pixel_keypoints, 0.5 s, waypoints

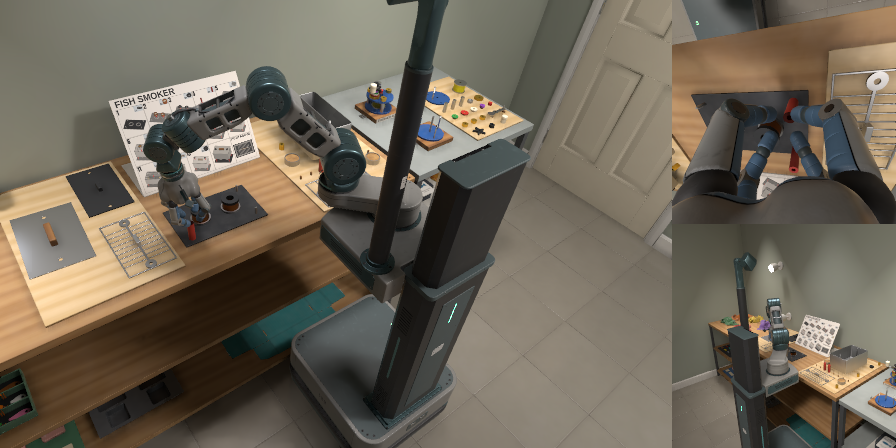R -406 -26 1388, 4 64 77, -97 -16 18, 33, tips 0 -26 157, 26 0 157, 0 26 157, -26 0 157. Base. Camera 1063, 9 -73 -68

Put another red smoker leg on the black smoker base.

R373401521393449520373445521t500500500i501500500m500501500r499500500 B500500500
